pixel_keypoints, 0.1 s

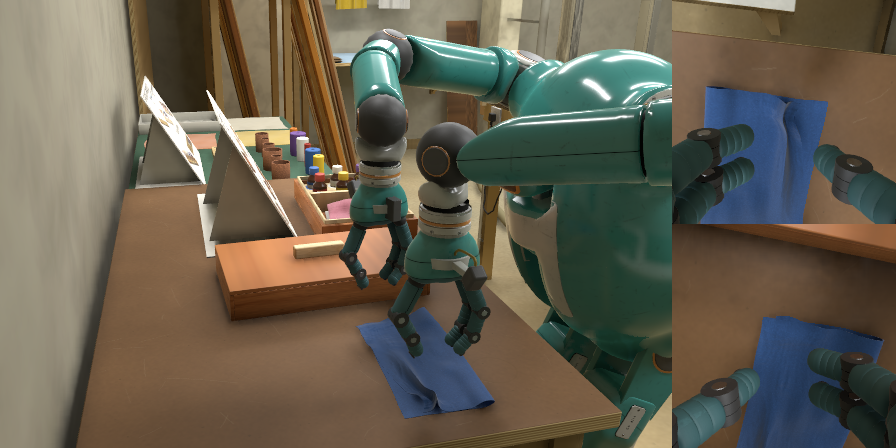R 61 77 975, -1 94 35, 87 -17 47, 29, tips 0 -24 146, 12 22 146, -12 23 147. L 123 144 795, -1 94 34, -96 10 -28, 36, tips 0 27 145, 12 -26 146, -12 -26 147. Base. Camera 502, 0 -94 -34

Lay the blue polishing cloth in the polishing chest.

R544458497528576498553567496t500500500i500500500m500500500 L607533498578673497622663499t500501500i500499500m500500500 B500500500
